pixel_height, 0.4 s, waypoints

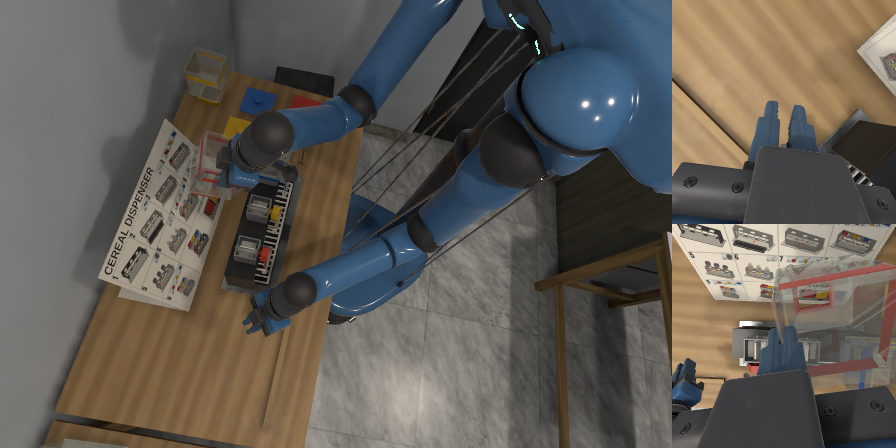R -95 784 387, -41 91 4, -3 -6 100, 3. L -25 1036 121, -44 87 -23, -45 0 89, 14. Base. Camera 1179, 17 92 36, 98 -18 0

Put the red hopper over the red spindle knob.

R234230367493521464498 L250324143 B500500500
